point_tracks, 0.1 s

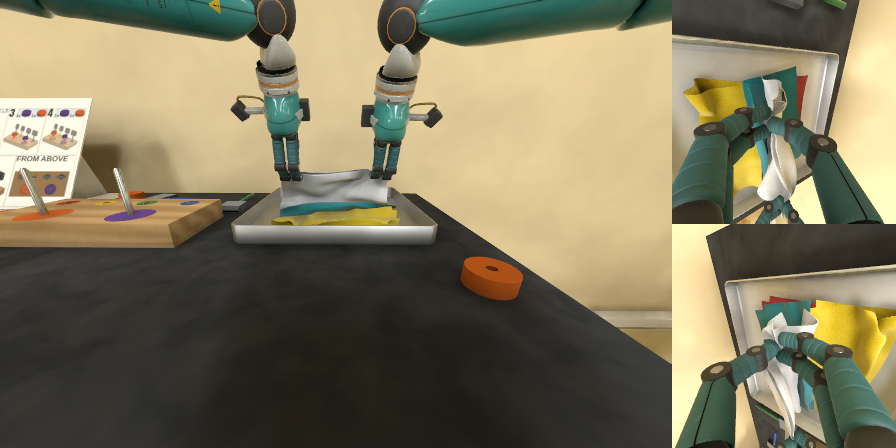R 88 -105 460, 0 63 78, 0 78 -63, 0, tips 0 -14 143, 12 1 142, -12 -2 145. L -85 -114 458, 0 62 78, 3 -78 62, 0, tips 0 -9 140, 12 -21 145, -12 -21 145. Base. Head 0 20. Camera 157, 0 -94 -34
0: (388.8, 113.1, 0.367)
1: (377.4, 169.0, 0.467)
2: (378.6, 175.2, 0.454)
3: (0.000, -0.014, 0.143)
4: (0.012, 0.001, 0.142)
5: (-0.012, -0.002, 0.145)
10: (282.5, 106.8, 0.364)
11: (294.1, 164.1, 0.464)
12: (292.7, 170.3, 0.452)
13: (0.000, -0.009, 0.140)
14: (0.012, -0.021, 0.145)
15: (-0.012, -0.021, 0.145)
base: (0.000, 0.000, 0.000)
head: (0.001, 0.350)

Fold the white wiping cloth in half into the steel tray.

0: (389.8, 117.6, 0.360)
1: (378.0, 173.3, 0.460)
2: (379.2, 179.8, 0.447)
3: (0.000, 0.003, 0.134)
4: (0.012, -0.005, 0.138)
5: (-0.012, -0.018, 0.136)
10: (281.0, 111.1, 0.358)
11: (293.0, 168.5, 0.458)
12: (291.6, 174.8, 0.445)
13: (0.000, -0.021, 0.131)
14: (0.012, -0.008, 0.140)
15: (-0.012, -0.008, 0.140)
